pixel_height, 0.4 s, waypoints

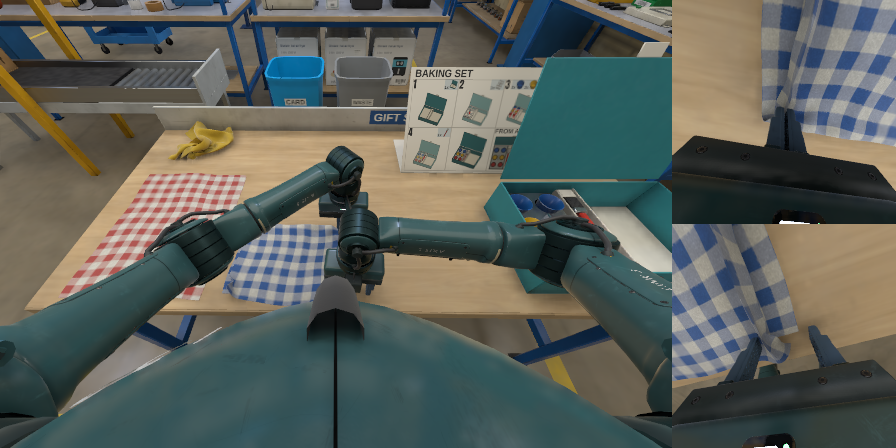R 34 526 237, -1 100 0, 100 1 -9, 66. L 18 524 397, 1 100 -1, -100 1 7, 2. Base. Head 0 52. Camera 546, 0 78 62, 100 0 0

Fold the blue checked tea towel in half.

R351283042 L342229022500500500498 B500500500 E499500
